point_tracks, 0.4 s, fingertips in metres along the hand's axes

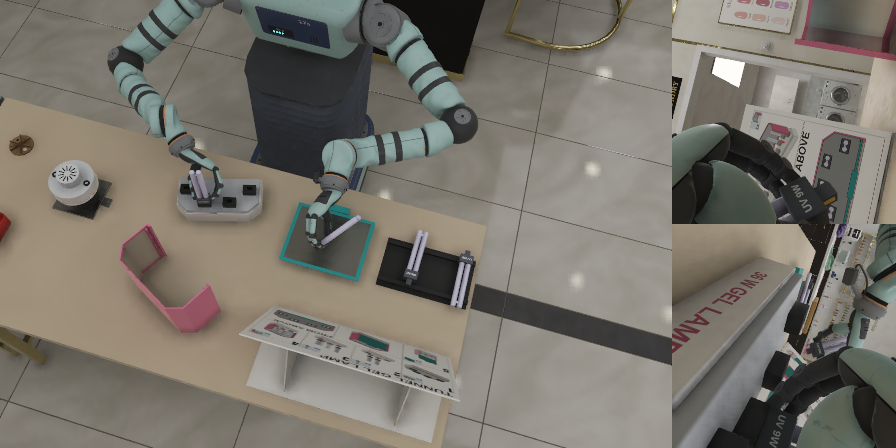R -316 -68 1511, -3 100 7, 100 4 -9, 25, tips 4 20 104, 21 56 105, 5 58 105. L -32 38 1426, 11 96 26, 56 -28 78, 27, tips 14 -18 104, 20 -58 106, 5 -57 105. Base. Camera 1406, 2 -44 -90
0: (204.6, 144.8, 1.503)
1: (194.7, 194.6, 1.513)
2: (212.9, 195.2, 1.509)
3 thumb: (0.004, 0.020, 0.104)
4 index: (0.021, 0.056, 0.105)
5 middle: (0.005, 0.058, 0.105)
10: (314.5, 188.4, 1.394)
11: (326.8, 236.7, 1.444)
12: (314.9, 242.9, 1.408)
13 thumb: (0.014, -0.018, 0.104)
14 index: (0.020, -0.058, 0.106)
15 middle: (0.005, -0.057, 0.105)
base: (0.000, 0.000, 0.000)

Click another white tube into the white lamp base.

0: (203.2, 145.6, 1.500)
1: (197.3, 195.7, 1.510)
2: (209.8, 195.8, 1.509)
3 thumb: (0.016, 0.054, 0.090)
4 index: (0.018, 0.038, 0.099)
5 middle: (0.005, 0.042, 0.098)
10: (314.0, 189.4, 1.394)
11: (324.6, 238.6, 1.438)
12: (316.4, 242.9, 1.413)
13 thumb: (0.014, -0.039, 0.098)
14 index: (0.019, -0.047, 0.103)
15 middle: (0.005, -0.048, 0.102)
